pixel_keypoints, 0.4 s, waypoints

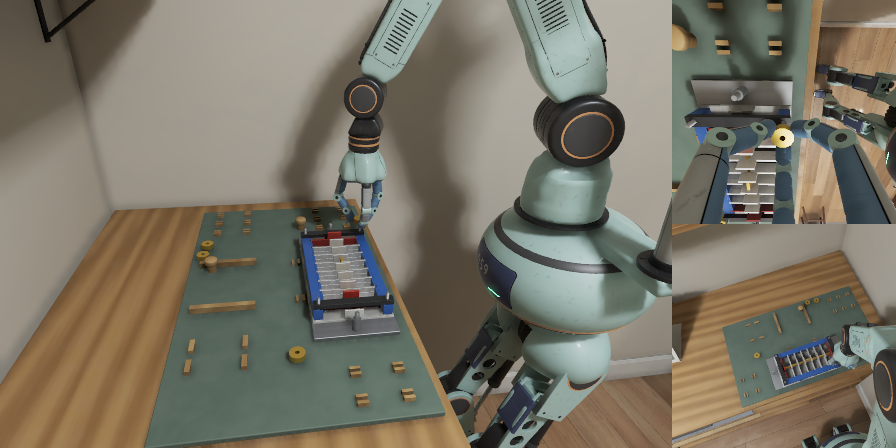R 51 -14 915, -2 89 46, 94 18 -31, 19, tips 0 -18 147, 14 8 146, -15 8 147. Base. Camera 1353, 2 -88 -47

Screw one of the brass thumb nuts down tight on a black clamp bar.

R526411506518490503529493508t500509496i491494495m509494496
